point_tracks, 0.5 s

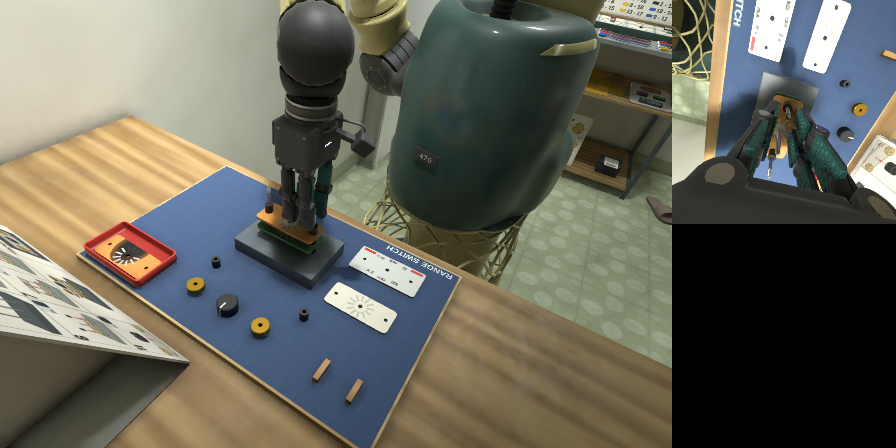R -46 -24 592, -10 75 65, -52 52 -68, 22. Camera 1291, 10 -75 -65
0: (308.4, 133.8, 0.514)
1: (311.9, 200.0, 0.607)
2: (295.6, 214.0, 0.578)

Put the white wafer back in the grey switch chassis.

0: (342.1, 115.6, 0.456)
1: (346.6, 185.5, 0.561)
2: (315.8, 213.7, 0.508)
